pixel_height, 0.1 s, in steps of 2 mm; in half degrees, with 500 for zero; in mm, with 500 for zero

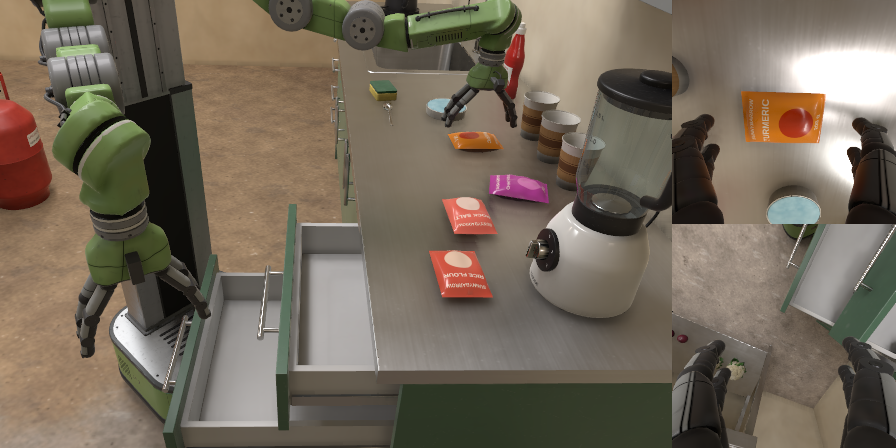R -235 508 500, 0 100 0, 88 0 48, 126, tips 18 -74 147, 18 74 147, -18 74 147, -18 -74 147. L 379 534 1242, 0 100 -1, -100 0 -6, 126, tips 18 82 142, 18 -83 141, -18 -83 141, -18 83 141. Camera 1515, 2 57 82, 100 -3 0

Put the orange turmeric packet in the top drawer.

R144319504 L476131477501501500500t500496502i500503503m500503503r500497503
